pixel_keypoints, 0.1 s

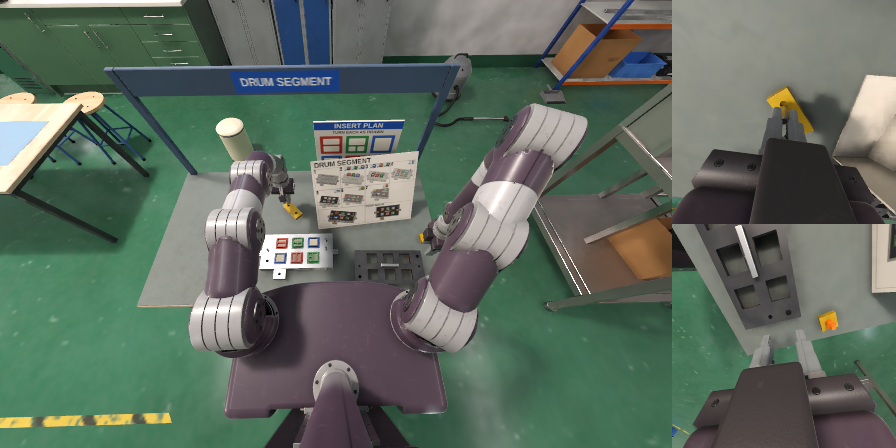R 330 82 796, 0 49 87, 7 -87 48, 34. L -220 -108 1002, 0 48 88, 100 -1 1, 10. Base. Camera 887, 0 -48 -88

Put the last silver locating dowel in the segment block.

R605510499592544500590523500 L441433452450460457445460457 B500500500
